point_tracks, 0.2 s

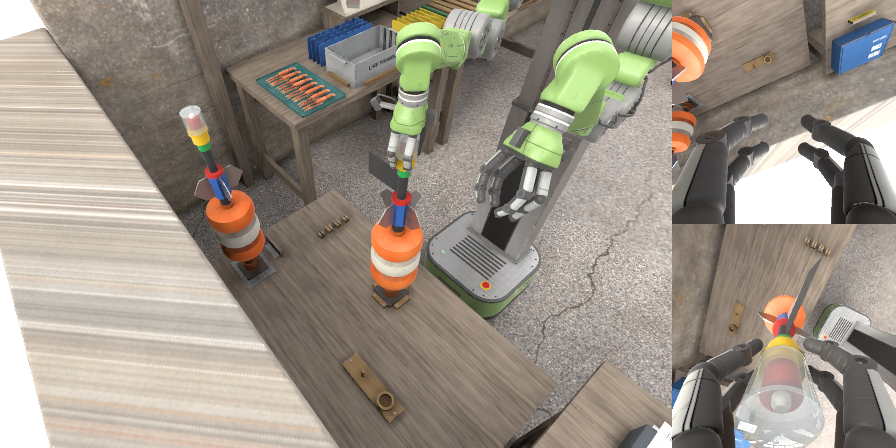R 163 -157 894, 5 64 76, 44 -70 56, 44, tips 19 -30 147, 18 29 146, -18 30 146, -18 -30 147. L 293 -35 692, -36 84 41, 30 52 -80, 35, tips 18 26 147, 18 -25 147, -18 -25 146, -18 25 146. Base. Camera 1235, -6 -63 -77
0: (410.0, 111.3, 0.803)
1: (400.1, 164.2, 0.876)
2: (409.5, 147.7, 0.912)
3: (0.019, -0.030, 0.147)
4: (0.018, 0.029, 0.146)
5: (-0.018, 0.030, 0.146)
6: (-0.018, -0.030, 0.147)
10: (535.3, 142.2, 0.643)
11: (507.7, 211.4, 0.669)
12: (488.0, 196.8, 0.714)
13: (0.018, 0.026, 0.147)
14: (0.018, -0.025, 0.147)
15: (-0.018, -0.025, 0.146)
16: (-0.018, 0.025, 0.146)
base: (0.000, 0.000, 0.000)

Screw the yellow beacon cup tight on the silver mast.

0: (409.3, 111.0, 0.803)
1: (406.5, 164.7, 0.874)
2: (402.7, 146.7, 0.915)
4: (0.018, 0.030, 0.146)
6: (-0.018, -0.031, 0.147)
10: (535.3, 142.1, 0.643)
11: (507.7, 211.3, 0.670)
12: (488.0, 196.8, 0.714)
